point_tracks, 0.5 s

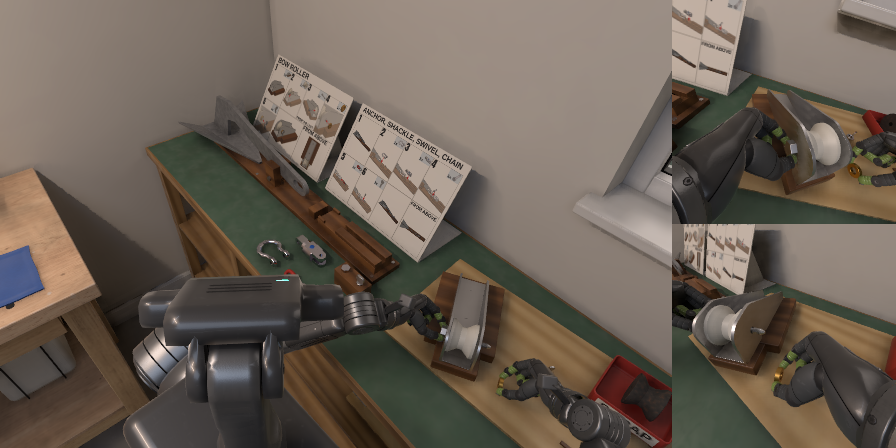R 357 338 952, -57 40 72, 41 -62 67, 13, tips 15 27 124, 15 65 125, 6 45 63, -10 41 57, -22 41 52. L 230 238 1001, 70 67 25, -37 63 -68, 8, tips 18 -31 124, 19 -64 126, 7 -45 63, -10 -43 56, -22 -42 51. Base. Camera 941, 1 -73 -69
0: (555.0, 373.3, 0.866)
1: (501.6, 388.8, 0.941)
2: (504.1, 375.6, 0.963)
3: (0.015, 0.027, 0.124)
4: (0.015, 0.065, 0.125)
5: (0.006, 0.045, 0.063)
6: (-0.010, 0.041, 0.057)
7: (-0.022, 0.041, 0.052)
10: (402.8, 295.6, 0.971)
11: (436.8, 334.8, 0.991)
12: (439.5, 324.8, 1.010)
13: (0.018, -0.031, 0.124)
14: (0.019, -0.064, 0.126)
15: (0.007, -0.045, 0.063)
16: (-0.010, -0.043, 0.056)
17: (-0.022, -0.042, 0.051)
base: (0.000, 0.000, 0.000)

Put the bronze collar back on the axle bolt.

0: (550.7, 336.3, 0.878)
1: (498.7, 353.2, 0.955)
2: (499.9, 345.6, 0.969)
3: (0.016, 0.038, 0.122)
4: (0.016, 0.056, 0.123)
6: (-0.010, 0.043, 0.056)
7: (-0.022, 0.042, 0.051)
10: (404.1, 295.3, 0.970)
11: (438.8, 333.1, 0.992)
12: (440.8, 326.0, 1.006)
13: (0.020, -0.061, 0.111)
14: (0.020, -0.035, 0.114)
16: (-0.011, -0.044, 0.055)
